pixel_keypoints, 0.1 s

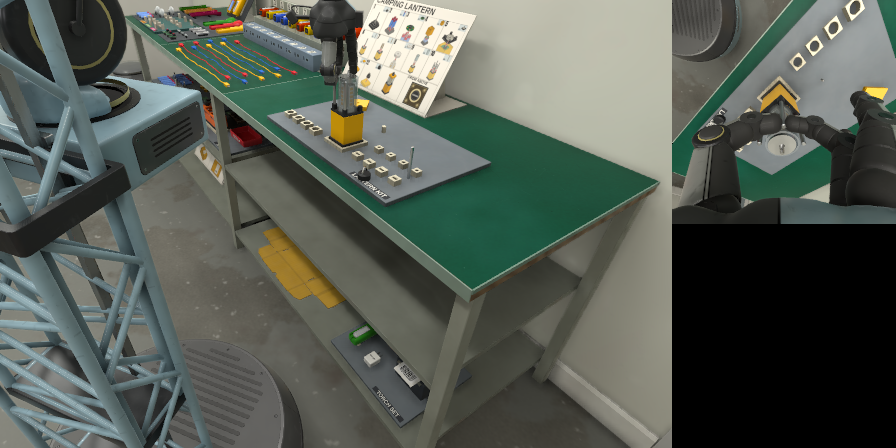R -4 -339 989, 1 77 64, 19 -63 75, 1, tips 0 -14 157, 30 95 176, 0 11 159, -30 95 176. Camera 1288, 2 -80 -60

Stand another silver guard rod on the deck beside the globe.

R496207503496289505498286500t500505498i500500500m500493496r500500500
